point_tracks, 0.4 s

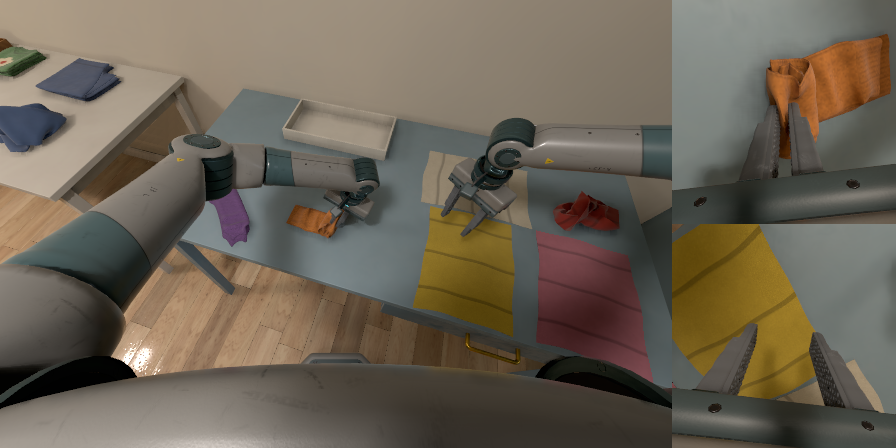R 312 -7 704, 0 52 85, -54 -72 44, 60. L 1 -9 868, -24 40 88, -86 -51 -1, 11. Base. Head 0 58. Camera 1583, 0 -53 -85
0: (475.5, 191.6, 0.602)
1: (466.8, 231.6, 0.687)
2: (444.0, 209.6, 0.722)
10: (345.6, 202.7, 0.762)
11: (331.0, 217.7, 0.868)
12: (339.4, 222.6, 0.868)
base: (0.000, 0.000, 0.000)
head: (0.000, 1.011)

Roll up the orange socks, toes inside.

0: (475.5, 191.6, 0.602)
1: (466.8, 231.5, 0.687)
2: (444.0, 209.6, 0.722)
10: (334.7, 194.5, 0.753)
11: (329.1, 215.7, 0.858)
12: (336.5, 218.7, 0.854)
head: (0.002, 1.011)
